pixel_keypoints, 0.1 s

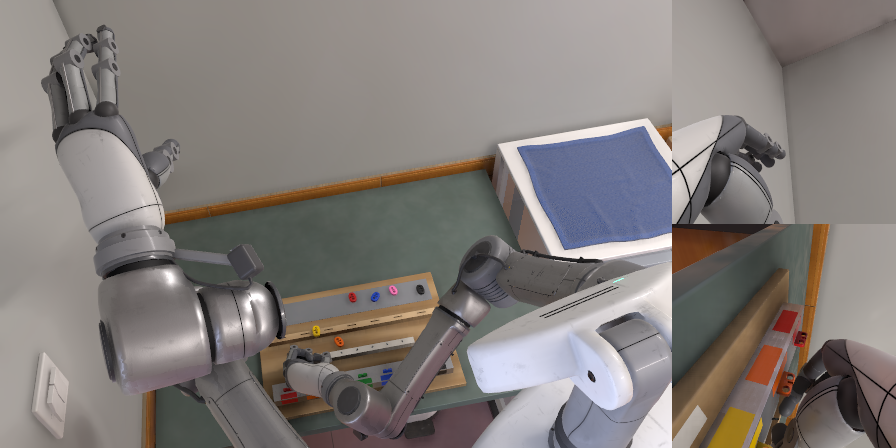R -53 269 1356, 5 -34 94, -100 4 6, 1, tips 18 38 122, 19 63 124, 7 47 80, -11 43 72. L -184 -118 622, -3 -64 77, 44 68 58, 104, tips 9 10 133, 25 -112 135, 6 -113 135, -11 -113 131. Base. Camera 1235, -8 -65 -76

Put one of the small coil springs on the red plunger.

R468745500477694500469695500t501505500i500495500m500500500r500500499 L274422500342385500261229500 B500500500
